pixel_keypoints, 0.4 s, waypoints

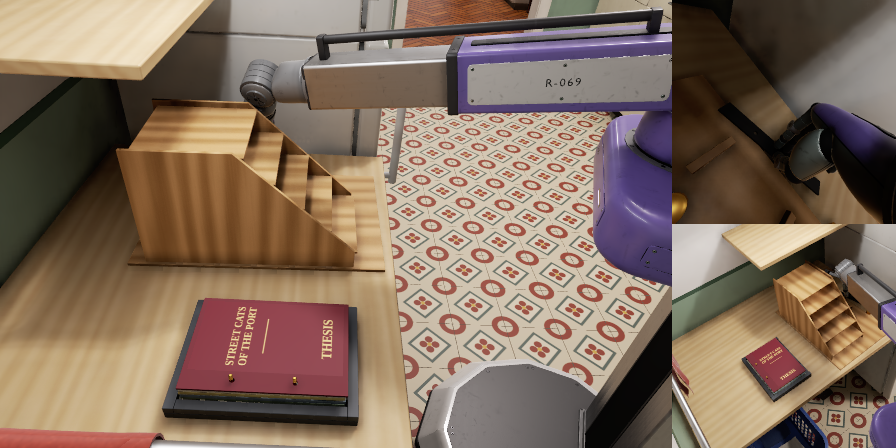R -190 -136 1056, -4 86 51, -31 -50 81, 5, tips 15 39 120, 23 56 121, 6 61 123, -8 29 66, -17 31 57. Base. Camera 576, 4 -79 -62

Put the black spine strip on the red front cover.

R410322495413405498413401493t501506498i500500500m500495498r500500497l500501500
